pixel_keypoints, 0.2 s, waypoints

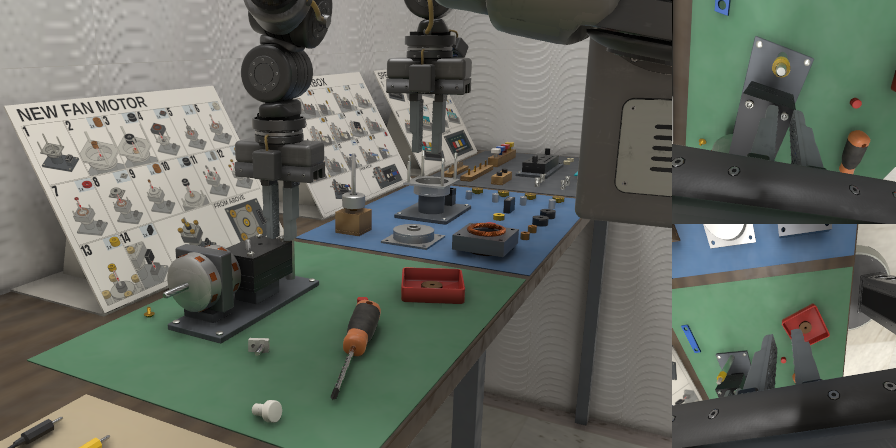R 131 -115 979, 1 96 27, 92 10 -38, 18. L -74 8 920, 0 96 26, 92 10 -38, 15. Base. Camera 345, -1 -96 -26

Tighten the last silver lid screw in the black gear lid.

R592252500 L443376500457507510432508491 B500500500
